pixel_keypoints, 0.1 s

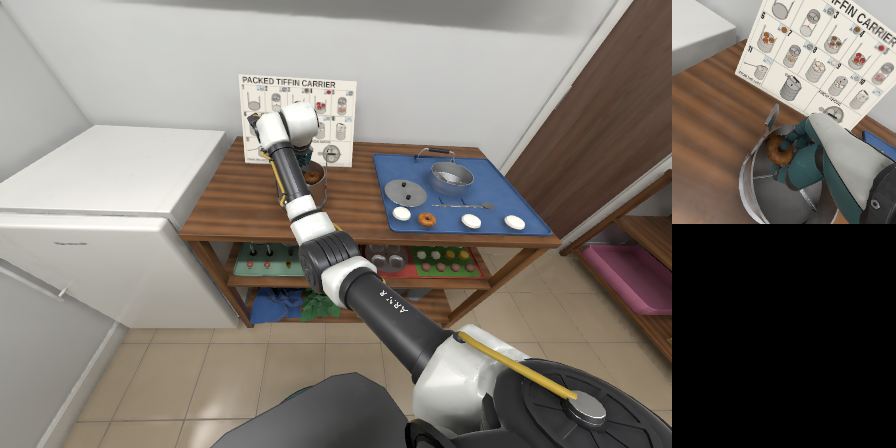R -141 -158 696, -23 72 66, -3 -68 73, 15, tips 15 26 124, 15 69 126, 7 43 74, -10 40 66, -21 39 60. Base. Head -25 40. Camera 508, 6 -68 -73

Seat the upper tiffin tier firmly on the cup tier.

R458368499453429493455419504t500500500i499504500m500500500r500500500l500500500 B500500500
